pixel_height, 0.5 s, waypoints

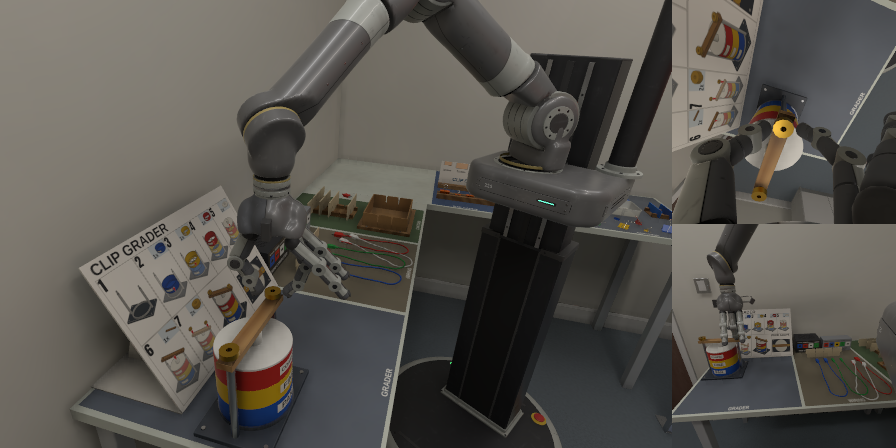R -91 397 592, 0 100 0, 100 0 -1, 33, tips 0 -29 175, 30 125 157, 0 27 178, -30 125 156. Base. Camera 601, 2 42 91, 100 -5 0

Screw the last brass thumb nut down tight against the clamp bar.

R272284203500508500491t500504500i500500500m500495500r500500500 B500500500
